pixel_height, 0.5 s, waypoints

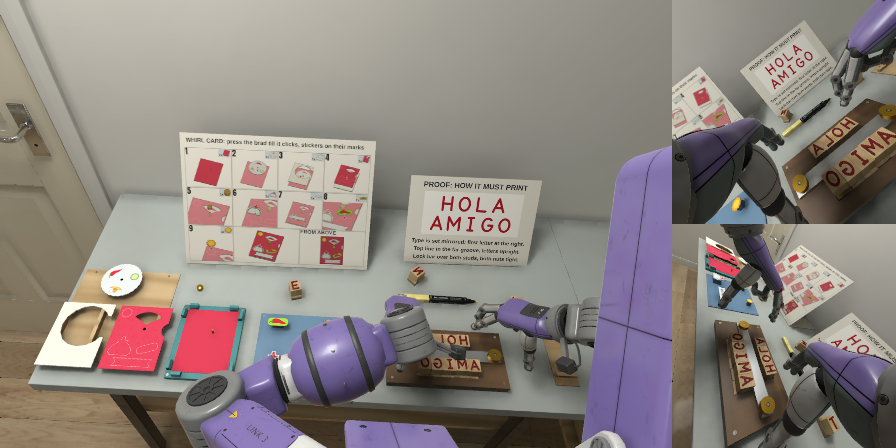R 360 813 437, 0 100 0, -67 0 74, 96, tips 16 -12 123, 24 106 124, 6 106 125, -10 40 66. L 166 813 445, 1 100 0, -14 0 -99, 96, tips 15 12 123, 23 -106 124, 6 -106 125, -10 -40 66. Base. Camera 894, 3 74 67, 100 -5 0

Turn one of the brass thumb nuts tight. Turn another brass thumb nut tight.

R500345071500500500462t499527501i500479501m500478500r500500500 L401339071500500500461t500474502i500524502m500522500r500500499
